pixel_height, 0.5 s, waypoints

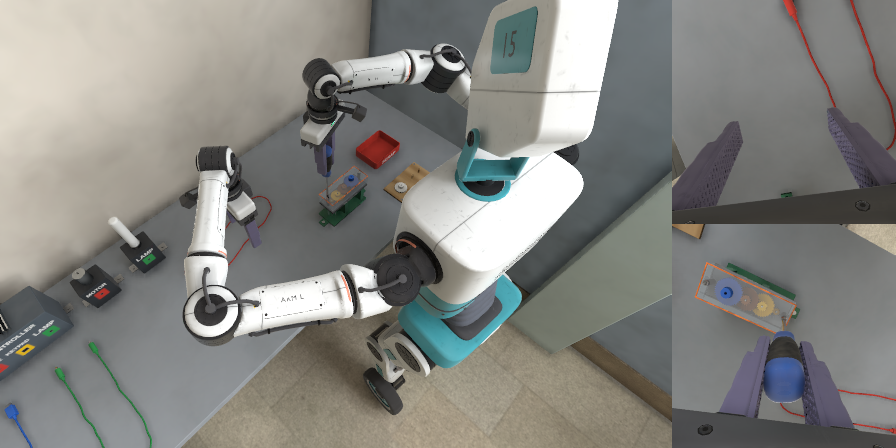R -38 749 645, 0 100 0, -46 0 -89, 29. L -244 821 494, 0 100 0, -67 0 75, 87. Base. Camera 1006, -1 85 53, 100 2 0

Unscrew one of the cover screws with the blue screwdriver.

R325163260500620500471 L244229185 B500500500
